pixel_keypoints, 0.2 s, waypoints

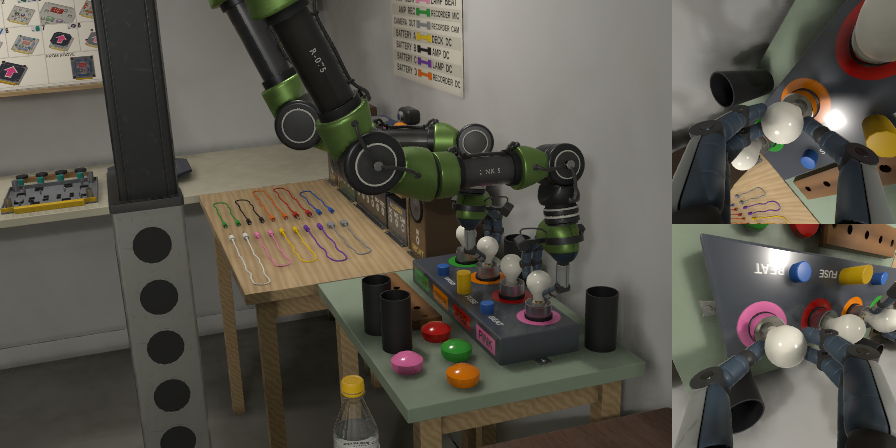R 377 106 1547, -11 72 69, -35 -67 65, 35, tips 0 -26 145, 12 27 146, -12 25 146. L 314 46 1751, 35 71 61, -52 69 -50, 35, tips 0 27 145, 12 -26 146, -12 -25 146. Base. Camera 713, -6 -95 -30

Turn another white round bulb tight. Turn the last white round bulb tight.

R701519499701598503700572497t500508498i500494499m500495499 L623464514641539507655523494t500491498i500506499m500505499 B500500500
